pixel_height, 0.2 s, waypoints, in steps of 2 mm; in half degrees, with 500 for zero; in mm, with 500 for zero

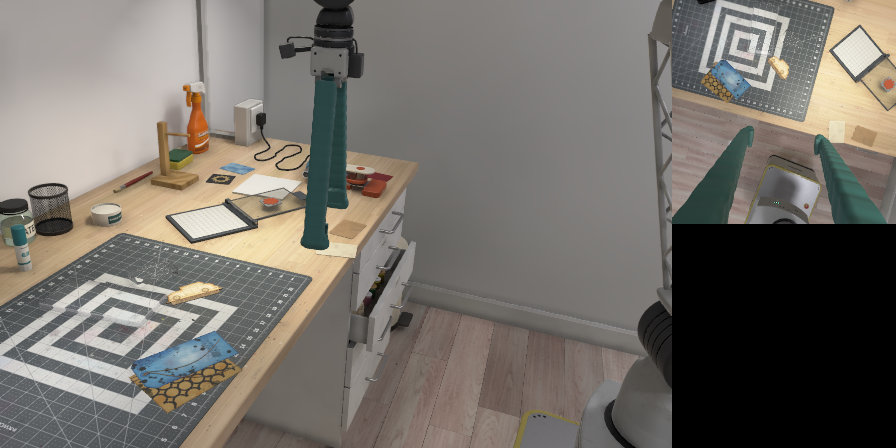R 7 455 982, 1 100 0, 20 0 98, 157. Camera 1412, 2 43 90, 100 -5 0

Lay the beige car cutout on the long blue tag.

R265244448500451501424
